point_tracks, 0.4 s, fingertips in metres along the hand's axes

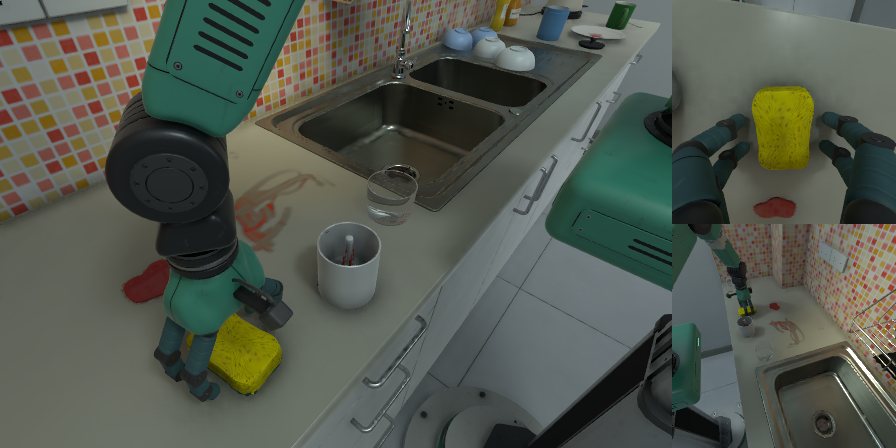R -119 137 419, -3 74 67, -53 56 -64, 85, tips 18 -50 147, 18 50 146, -18 50 146, -18 -50 146. Camera 1262, 2 -74 -67
0: (210.8, 275.1, 0.338)
1: (261.4, 309.6, 0.452)
2: (196.5, 379.7, 0.386)
3 thumb: (0.018, -0.050, 0.147)
4 index: (0.018, 0.050, 0.146)
5 middle: (-0.018, 0.050, 0.146)
6 ring: (-0.018, -0.050, 0.146)

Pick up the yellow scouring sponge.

0: (210.7, 275.0, 0.339)
1: (254.2, 317.1, 0.445)
2: (205.5, 369.6, 0.394)
3 thumb: (0.018, -0.029, 0.147)
4 index: (0.018, 0.033, 0.146)
5 middle: (-0.018, 0.033, 0.146)
6 ring: (-0.018, -0.033, 0.146)
